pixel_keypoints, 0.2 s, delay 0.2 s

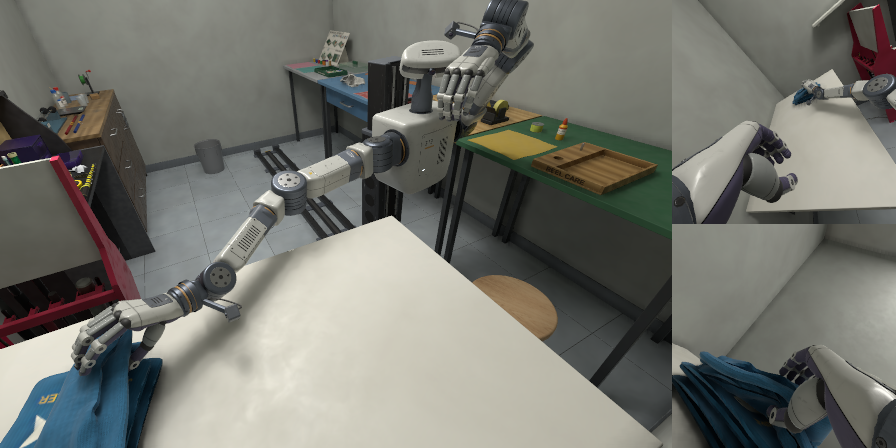R -373 232 519, -51 81 -29, -32 -49 -81, 47, tips 16 17 124, 21 79 125, 4 79 125, -13 77 122, -28 79 109. L 244 -236 687, -12 90 41, 69 -22 69, 22, tips 15 -28 124, 21 -66 125, 4 -65 125, -13 -67 121, -28 -68 109. Base. Camera 1362, -5 -81 -58

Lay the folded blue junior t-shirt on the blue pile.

R323617508288716500258709518t499506500i500494500m500495500r500496500l500495500 L628240500617335503606334497t500501500i500499500m500500500r500500500l500501500 B500500500
